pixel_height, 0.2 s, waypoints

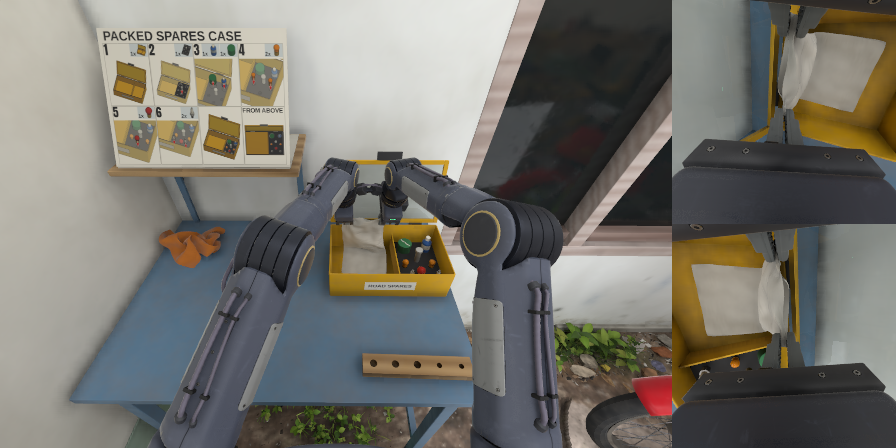R 138 551 643, -8 93 37, 0 -37 93, 8. L 30 552 644, 9 93 37, -1 37 -93, 3. Base. Head 0 41. Camera 696, 0 66 75, 100 0 0

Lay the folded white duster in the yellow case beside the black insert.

R382222140499500500497 L345222138500500500503 B500500500
